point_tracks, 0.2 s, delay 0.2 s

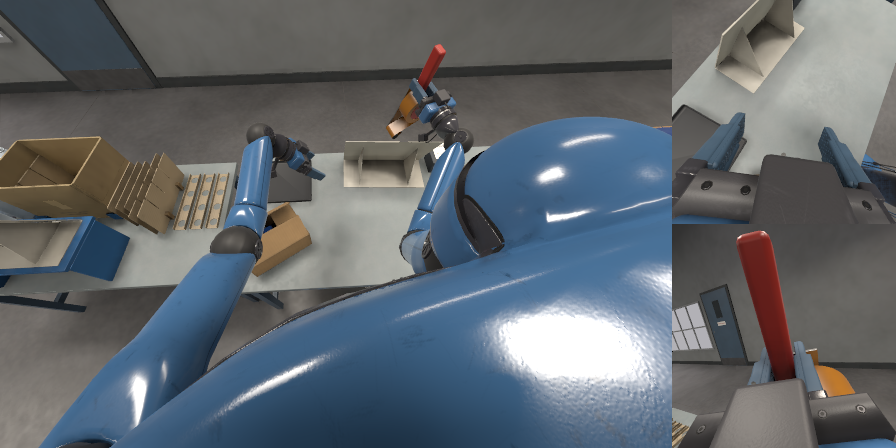R 252 -427 682, -41 -88 23, 91 -37 20, 26. L -73 -205 788, 59 14 80, 40 81 -43, 94. Base. Head -30 62. Camera 946, 0 -47 -88
0: (438.4, 112.9, 0.654)
1: (411.5, 84.5, 0.677)
2: (424.2, 80.8, 0.686)
10: (288.5, 151.3, 0.692)
11: (320.2, 176.4, 0.763)
12: (308.5, 153.9, 0.813)
base: (0.000, 0.000, 0.000)
head: (-0.527, 1.080)

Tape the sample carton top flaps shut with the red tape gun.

0: (437.6, 112.5, 0.650)
1: (414.2, 82.9, 0.675)
2: (419.8, 81.2, 0.679)
10: (287.3, 151.7, 0.690)
11: (319.3, 176.7, 0.761)
12: (307.6, 154.0, 0.810)
base: (-0.021, 0.099, 0.074)
